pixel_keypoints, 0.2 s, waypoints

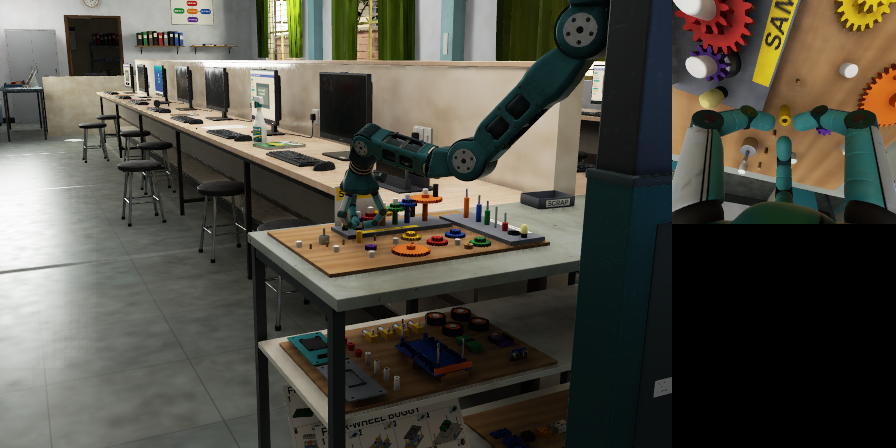R 59 10 1734, 0 97 24, 28 23 -93, 24, tips 0 -20 136, 17 10 136, -18 10 136. Base. Camera 1241, 0 -97 -24

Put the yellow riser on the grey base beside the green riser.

R523443502519509500524515504t500501500i499499500m501499500 B500500500
